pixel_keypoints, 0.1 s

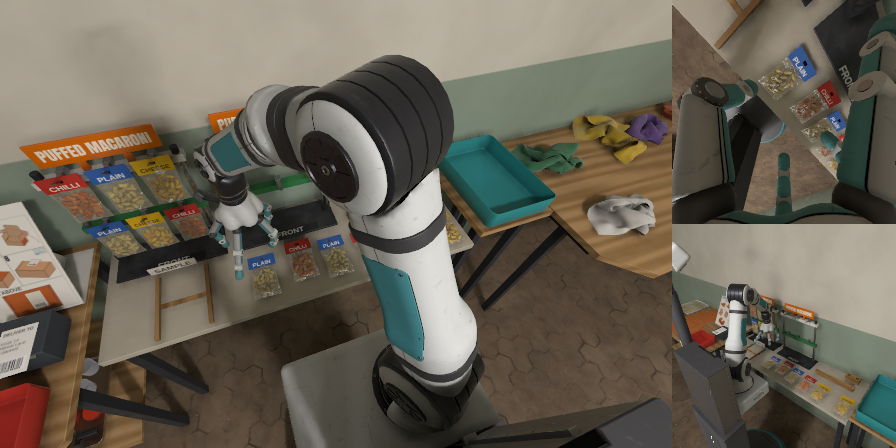R -218 33 759, 0 61 79, 95 -24 19, 102, tips 0 -59 146, 112 -36 130, 35 48 147, -35 47 146, -110 -36 132. Base. Camera 857, 0 -61 -79

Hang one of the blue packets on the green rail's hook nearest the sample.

R403480524390535521440516522t500499500i502500499m500500500r500500500l497499496 B500500500
